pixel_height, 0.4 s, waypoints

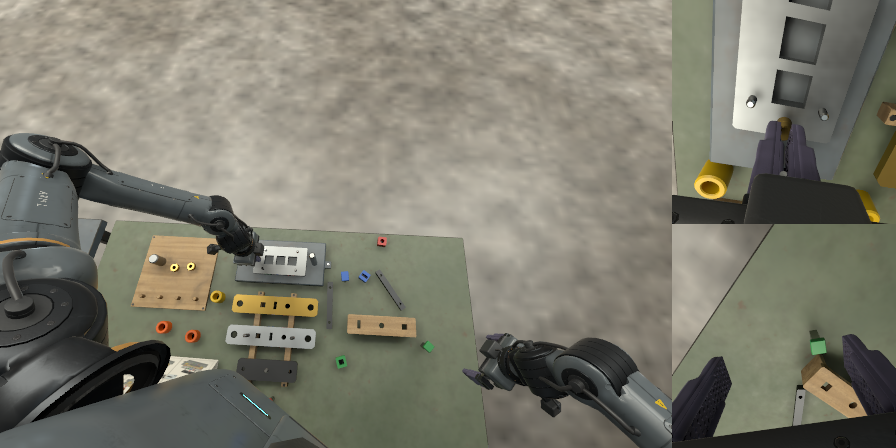R 355 728 -64, 0 100 0, -69 0 -72, 94. L -263 866 221, 0 100 0, -5 0 -100, 7. Base. Camera 940, 0 93 36, 100 0 0

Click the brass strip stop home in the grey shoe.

R481356212500500500500 L255256071500500500493 B500500500
